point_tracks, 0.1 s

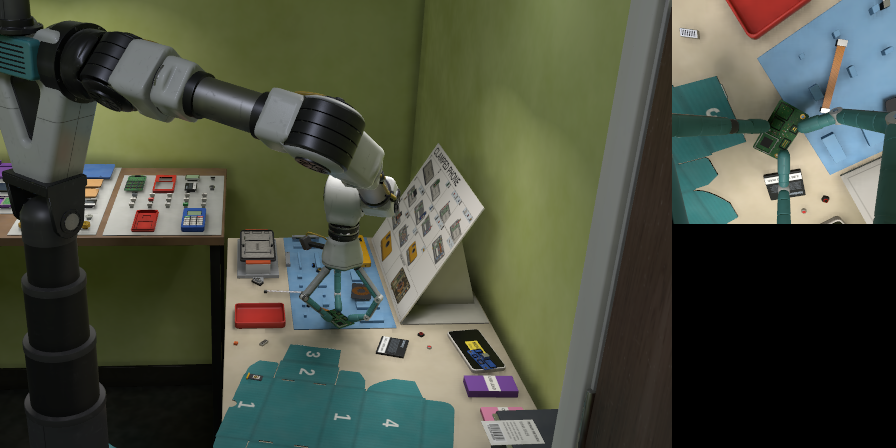R 6 209 1698, -4 92 40, 82 -20 53, 37, tips 0 -25 167, 21 12 167, -21 12 167. Base. Camera 1677, 4 -92 -39
0: (340.6, 273.1, 1.650)
1: (326.6, 329.4, 1.683)
2: (349.5, 322.1, 1.713)
3: (0.000, -0.025, 0.167)
4: (0.021, 0.012, 0.167)
5: (-0.021, 0.012, 0.167)
base: (0.000, 0.000, 0.000)

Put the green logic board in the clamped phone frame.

0: (331.1, 262.1, 1.681)
1: (319.6, 315.8, 1.721)
2: (338.1, 312.5, 1.737)
3: (0.000, -0.021, 0.165)
4: (0.016, 0.009, 0.165)
5: (-0.017, 0.010, 0.165)
